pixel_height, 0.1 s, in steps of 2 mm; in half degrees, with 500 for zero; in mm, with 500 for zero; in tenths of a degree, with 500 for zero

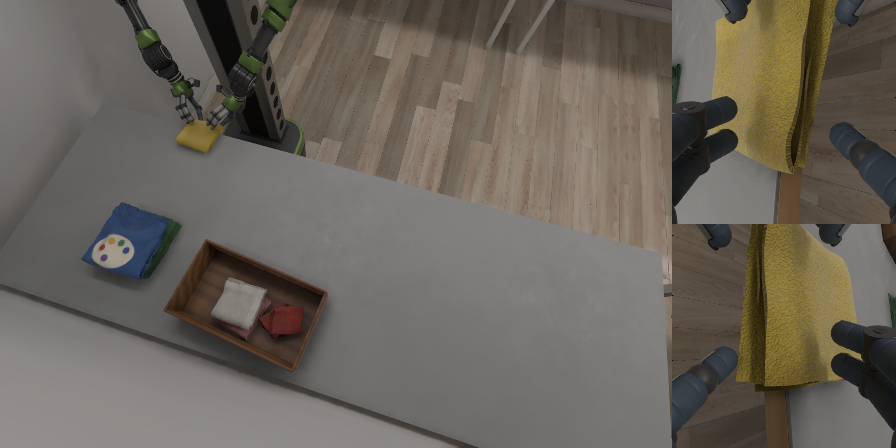R -557 1036 818, 32 52 -79, -17 -79 -59, 60, tips 0 -39 145, 12 38 146, -12 38 146. L -466 1036 792, -70 52 -49, 17 79 59, 59, tips 0 39 146, 12 -38 147, -12 -37 146. Base. Camera 1835, 1 94 34, 100 -1 0

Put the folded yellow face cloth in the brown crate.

R194118399496500501499t500500500i500500500m500500500 L216124399496500501501t500501500i500500500m500500500
